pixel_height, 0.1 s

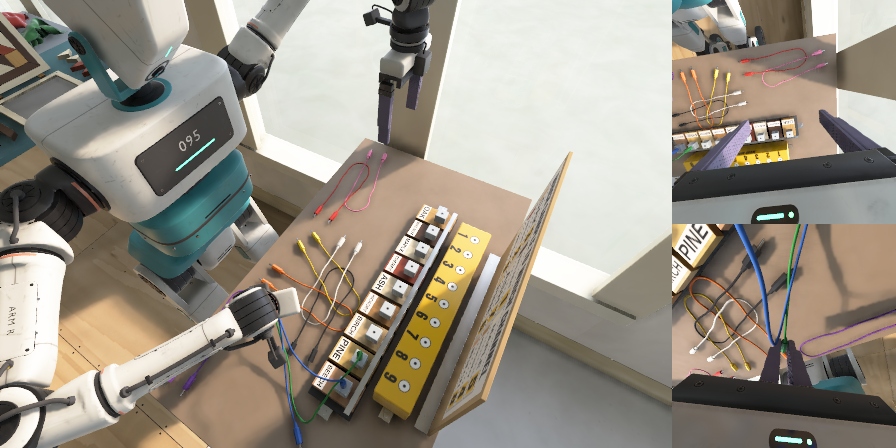R -175 729 320, -11 89 43, -97 0 -25, 12. L 118 494 653, 0 100 0, 54 0 84, 128. Base. Camera 788, -3 80 60, 100 4 0

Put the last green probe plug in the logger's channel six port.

R287301092479487494488 L398119293
